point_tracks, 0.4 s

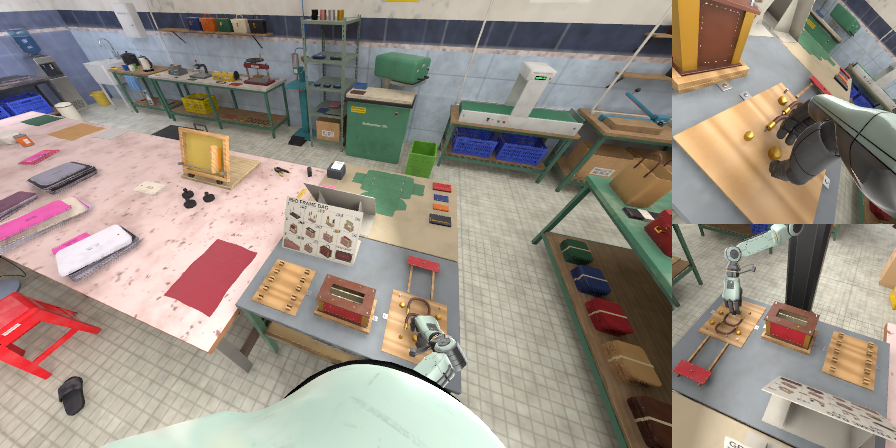R 331 458 916, 0 70 71, 8 -71 70, 39, tips 20 27 149, 31 85 150, 9 85 150, -13 48 80. Base. Head 23 46. Camera 1011, 0 -70 -72
0: (424.3, 324.0, 0.830)
1: (417.3, 343.0, 0.895)
2: (414.9, 327.6, 0.936)
3: (0.020, 0.027, 0.149)
4: (0.031, 0.085, 0.150)
5: (0.009, 0.085, 0.150)
6: (-0.013, 0.048, 0.080)
base: (0.000, 0.000, 0.000)
head: (0.401, 0.798)

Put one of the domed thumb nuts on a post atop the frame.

0: (422.9, 325.5, 0.841)
1: (415.6, 340.9, 0.914)
2: (414.2, 331.9, 0.939)
3: (0.020, 0.040, 0.149)
4: (0.031, 0.075, 0.150)
5: (0.009, 0.074, 0.150)
6: (-0.013, 0.048, 0.079)
